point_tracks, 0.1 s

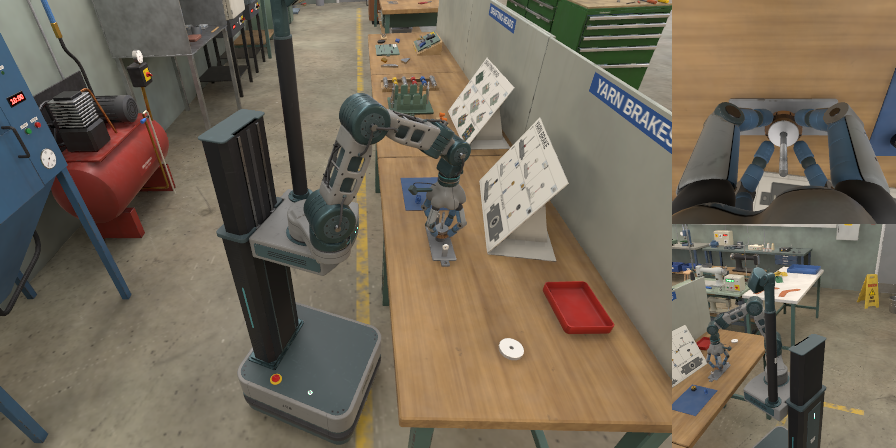R 322 8 1228, 4 79 61, 73 -44 52, 47, tips 0 -33 157, 33 0 157, 0 33 158, -33 0 158. Base. Camera 827, -4 -79 -61
0: (445.4, 192.6, 1.155)
1: (434.0, 230.5, 1.210)
2: (447.0, 220.8, 1.245)
3: (0.000, -0.033, 0.157)
4: (0.033, 0.000, 0.157)
5: (0.000, 0.033, 0.158)
6: (-0.033, 0.000, 0.158)
base: (0.000, 0.000, 0.000)

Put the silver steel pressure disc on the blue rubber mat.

0: (445.4, 192.6, 1.155)
1: (434.9, 229.8, 1.213)
2: (446.2, 221.4, 1.243)
3: (0.000, -0.028, 0.157)
4: (0.028, 0.000, 0.157)
5: (0.000, 0.028, 0.158)
6: (-0.028, 0.000, 0.158)
